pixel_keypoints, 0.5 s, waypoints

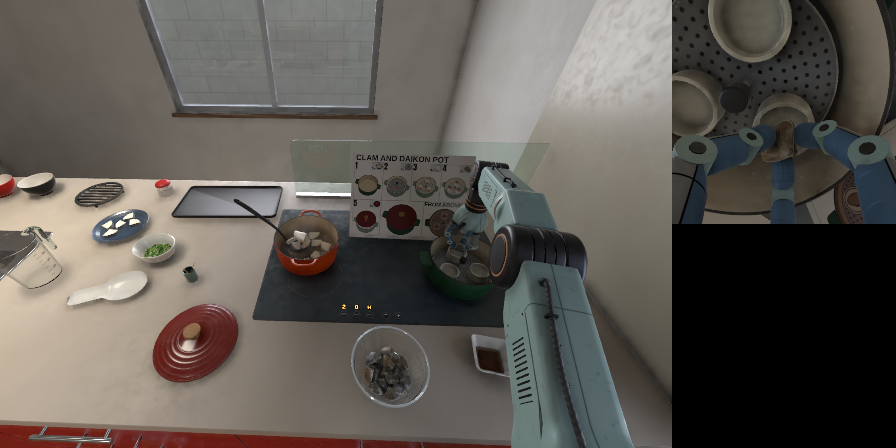R 392 66 878, 0 75 66, -22 -64 74, 17, tips 0 -16 146, 15 8 147, -15 8 146. Base. Camera 719, 0 -75 -66

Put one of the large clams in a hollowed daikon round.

R632492515622538520619531508t500502499i499499499m501499499 B500500500
